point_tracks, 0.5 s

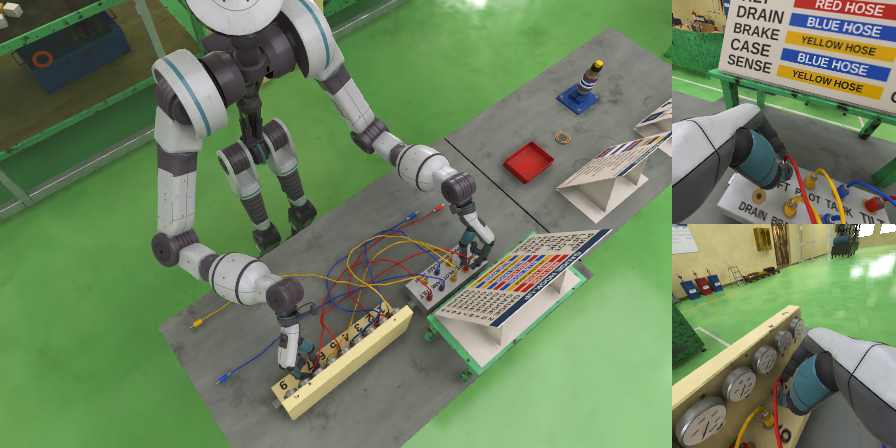R -69 429 1457, 54 62 56, -52 78 -36, 2, tips 21 42 152, 24 76 155, 9 54 85. L 435 124 1617, -24 87 42, -94 -32 13, 0, tips 20 -44 153, 24 -75 155, 9 -54 85. Base. Camera 1580, 0 -48 -88
0: (287.4, 348.9, 1.389)
1: (313.6, 365.1, 1.461)
2: (309.6, 371.7, 1.453)
3: (0.021, 0.042, 0.152)
4: (0.024, 0.076, 0.155)
5: (0.009, 0.054, 0.085)
10: (481.5, 229.2, 1.566)
11: (465.0, 259.9, 1.618)
12: (471.0, 262.0, 1.616)
13: (0.020, -0.044, 0.153)
14: (0.024, -0.075, 0.155)
15: (0.009, -0.054, 0.085)
base: (0.000, 0.000, 0.000)

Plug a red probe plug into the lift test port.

0: (287.6, 349.2, 1.390)
1: (313.6, 365.7, 1.462)
2: (309.9, 371.6, 1.455)
3: (0.023, 0.056, 0.148)
4: (0.026, 0.063, 0.150)
5: (0.009, 0.055, 0.082)
10: (481.7, 230.0, 1.568)
11: (465.0, 260.6, 1.620)
12: (470.9, 262.6, 1.618)
13: (0.023, -0.058, 0.149)
14: (0.026, -0.059, 0.151)
15: (0.009, -0.055, 0.083)
